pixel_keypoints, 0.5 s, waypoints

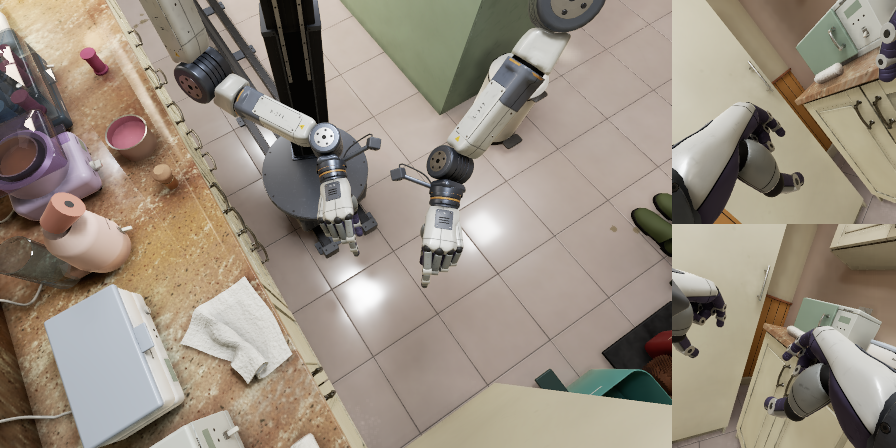R 45 36 812, 35 82 46, -15 53 -83, 38, tips 15 11 124, 15 83 125, 6 44 74, -10 40 66, -22 39 59. L 184 97 786, -8 83 55, 16 -53 83, 37, tips 15 -11 124, 15 -83 125, 6 -44 74, -10 -40 66, -22 -39 59. Base. Camera 817, -3 -35 -94

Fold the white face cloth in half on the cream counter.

R501452500521511503518536497t500499500i500500500m500500500r500500500l500500500 L600496500586556497587579503t500500500i501499500m500500500r500500500l500500500 B543520334
